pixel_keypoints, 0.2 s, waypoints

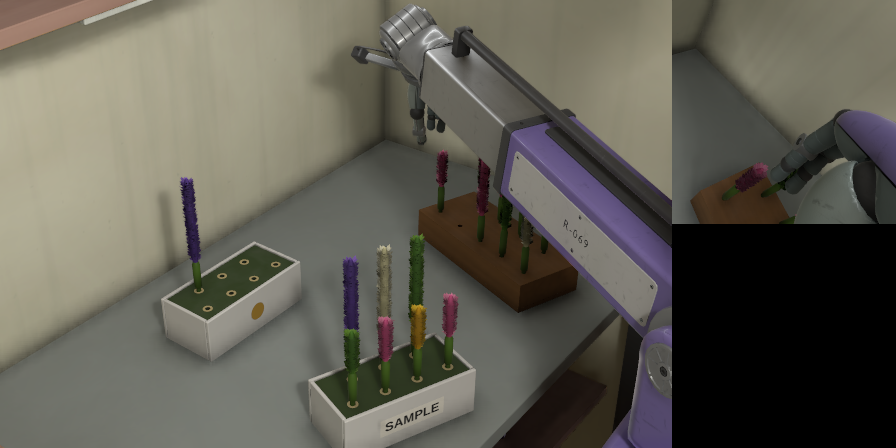R 148 -150 1690, 1 86 52, 50 -45 74, 35, tips 15 22 122, 23 73 123, 6 72 123, -9 32 78, -18 32 70. Camera 986, -2 -86 -52

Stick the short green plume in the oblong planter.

R621251519609364518626344519t500501500i500500500r500500499l500500501
